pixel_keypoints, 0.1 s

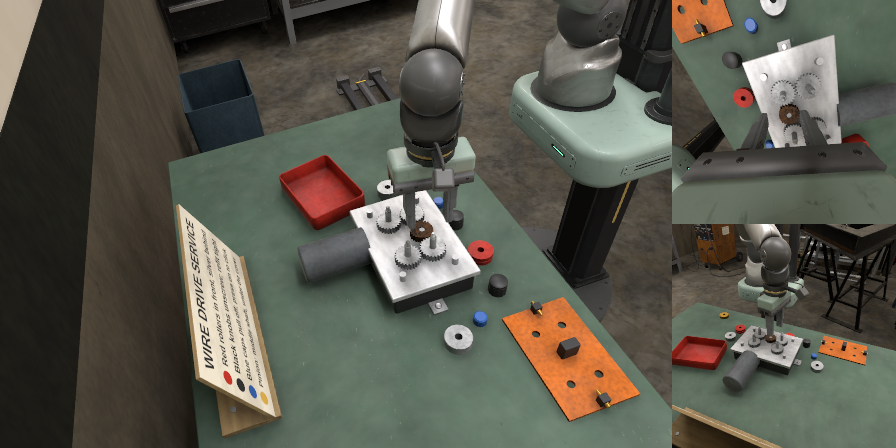R 141 -13 754, 12 70 71, -99 17 0, 46. Camera 648, -12 -69 -71

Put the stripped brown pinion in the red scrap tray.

R586407537604487538565506528
